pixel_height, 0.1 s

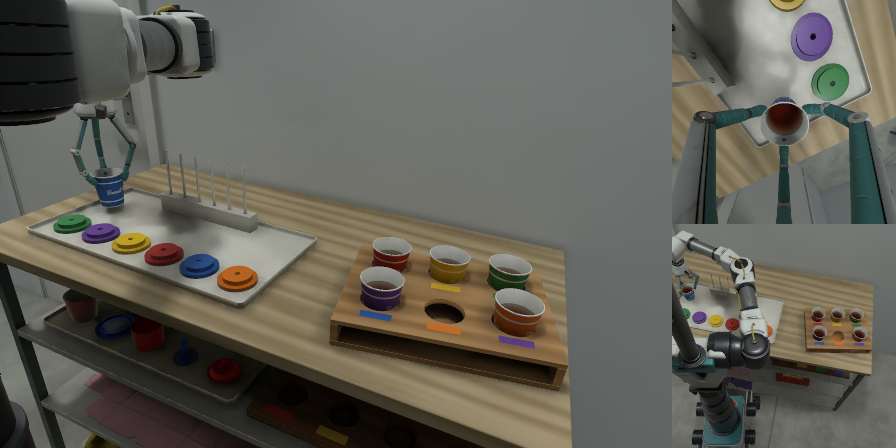R -531 385 1008, 0 100 0, -100 0 -9, 61, tips 0 -36 199, 32 19 199, -33 19 199. Base. Camera 478, 2 43 90, 100 -5 0

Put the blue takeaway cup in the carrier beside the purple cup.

R115162135500500500485t500507499i492495498m509494498 B500500500
